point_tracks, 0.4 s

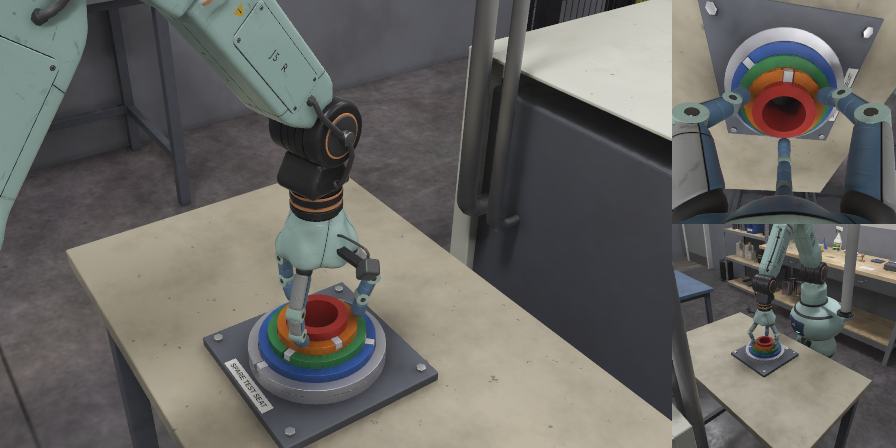R -23 107 932, 0 83 55, -99 9 -14, 83, tips 0 -50 146, 43 25 146, -43 25 146. Camera 1539, 0 -83 -55
0: (315.6, 228.6, 0.866)
1: (357.8, 305.6, 0.940)
2: (274.6, 314.3, 0.925)
3: (0.000, -0.050, 0.146)
4: (0.043, 0.025, 0.146)
5: (-0.043, 0.025, 0.146)

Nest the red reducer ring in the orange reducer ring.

0: (309.4, 196.2, 0.835)
1: (353.6, 278.4, 0.909)
2: (267.4, 286.9, 0.894)
3: (0.000, -0.050, 0.147)
